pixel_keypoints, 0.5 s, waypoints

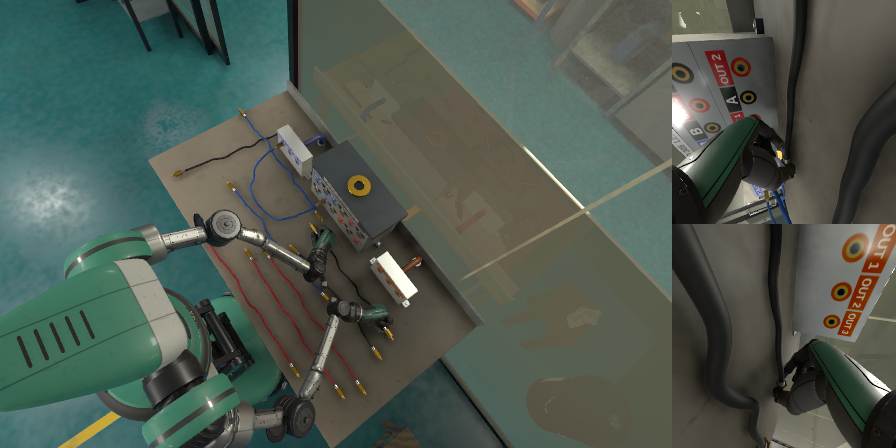R 170 365 1321, 46 80 37, 76 -58 30, 5, tips 15 32 124, 16 61 125, 6 43 74, -10 41 66, -21 39 60. L -71 33 1425, -47 -45 76, -85 46 -26, 7, tips 15 -31 124, 16 -62 125, 6 -43 74, -10 -40 66, -21 -39 60. Base. Camera 1354, 9 -36 -93

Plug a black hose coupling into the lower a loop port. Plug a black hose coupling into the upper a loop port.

R533617500546656501549651499t501505499i501495499m500500495r500500495l501501495 L495535501478513502482510500t501487496i501512497m500500494r500500494l501500497 B500500500
